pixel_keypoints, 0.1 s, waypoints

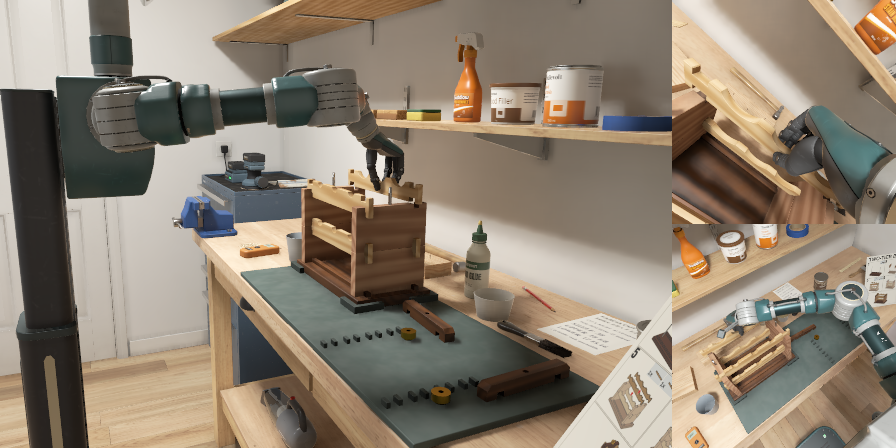R 116 -98 1392, 1 97 23, 83 -14 53, 8, tips 15 33 125, 21 56 126, 4 55 125, -12 52 122, -28 52 109. Base. Camera 448, 1 -98 -21

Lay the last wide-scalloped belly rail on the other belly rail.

R545372501542445502548443499t499513496i499492497m500499499r501496498l500501500 B500499500
